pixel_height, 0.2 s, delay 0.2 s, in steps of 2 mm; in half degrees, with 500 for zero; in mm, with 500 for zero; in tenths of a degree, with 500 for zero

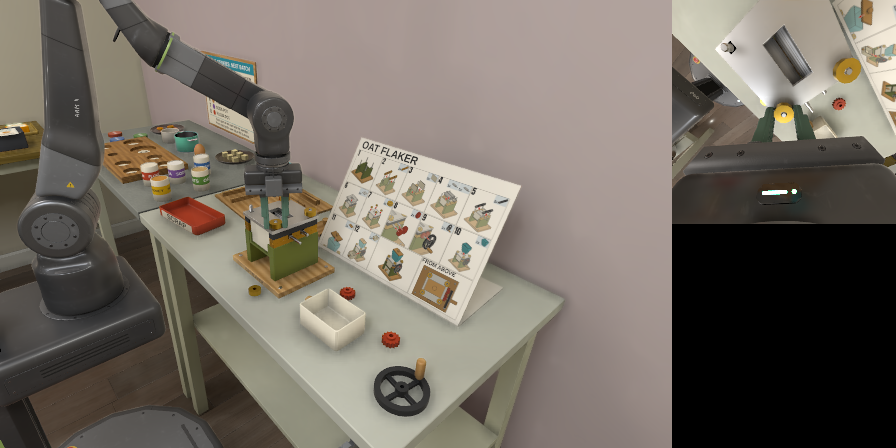R -117 413 785, 0 100 0, 99 0 15, 27. Base. Camera 1431, 1 47 88, 100 -2 0

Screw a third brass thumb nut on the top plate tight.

R275220509500507500490 B500500500
